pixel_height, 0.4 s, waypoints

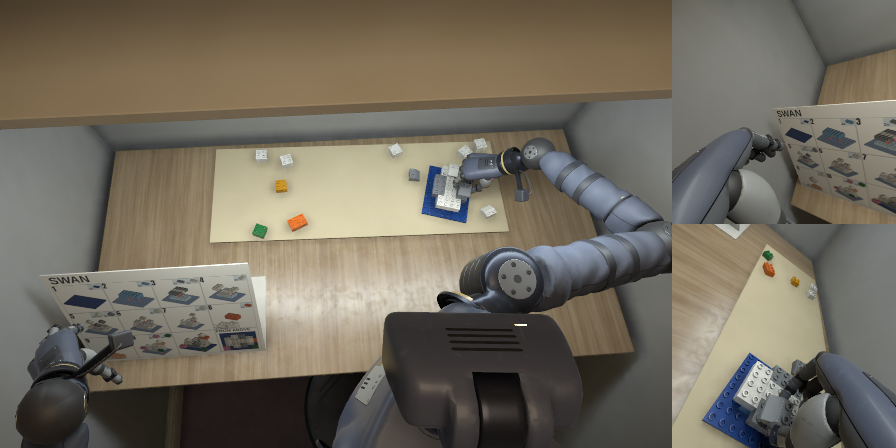R 371 1009 513, 0 100 0, -97 0 23, 15, tips 14 26 124, 15 66 125, 6 45 62, -10 43 56, -22 42 51. L -402 758 60, 0 100 0, 74 0 -68, 96, tips 15 12 123, 21 -106 124, 4 -106 125, -13 -107 122, -28 -104 102. Camera 1098, 2 93 37, 100 -2 0

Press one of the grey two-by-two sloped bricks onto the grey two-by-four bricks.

R464189083500501499486t502521493i503480493m500500501r500500500l500500500 L094353340
